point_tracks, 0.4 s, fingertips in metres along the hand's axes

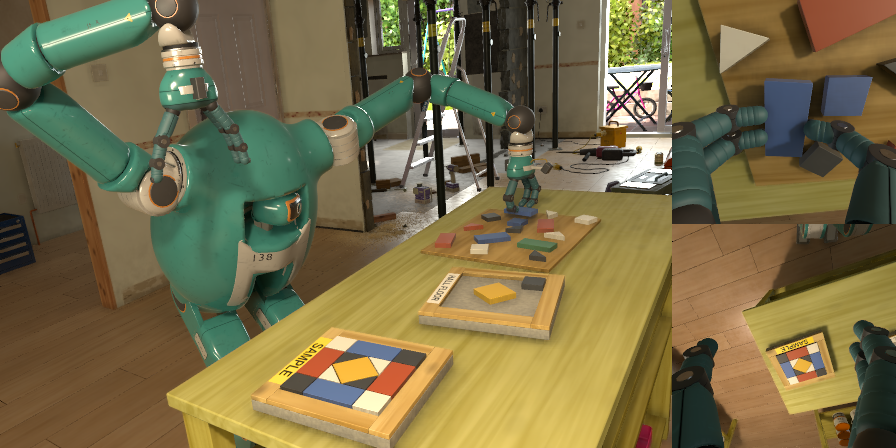R -215 -96 905, 10 95 28, 76 -26 59, 126, tips 0 -75 146, 12 74 147, -12 74 147. L 486 -37 1491, 10 96 28, -74 26 -62, 31, tips 0 26 130, 12 -22 131, -12 -22 131. Base. Camera 468, -10 -95 -28
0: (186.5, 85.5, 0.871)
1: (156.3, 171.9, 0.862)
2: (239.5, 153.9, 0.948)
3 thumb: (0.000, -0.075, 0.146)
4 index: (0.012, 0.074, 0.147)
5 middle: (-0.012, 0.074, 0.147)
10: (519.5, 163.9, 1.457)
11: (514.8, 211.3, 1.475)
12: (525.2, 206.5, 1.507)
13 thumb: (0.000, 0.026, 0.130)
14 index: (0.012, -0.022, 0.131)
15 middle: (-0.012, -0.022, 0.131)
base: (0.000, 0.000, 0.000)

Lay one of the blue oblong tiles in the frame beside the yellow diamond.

0: (186.5, 85.6, 0.871)
1: (156.3, 172.0, 0.862)
2: (239.5, 154.0, 0.948)
10: (517.0, 158.8, 1.391)
11: (514.1, 207.8, 1.413)
12: (521.3, 204.2, 1.436)
13 thumb: (0.000, 0.018, 0.127)
14 index: (0.012, -0.016, 0.128)
15 middle: (-0.012, -0.016, 0.129)
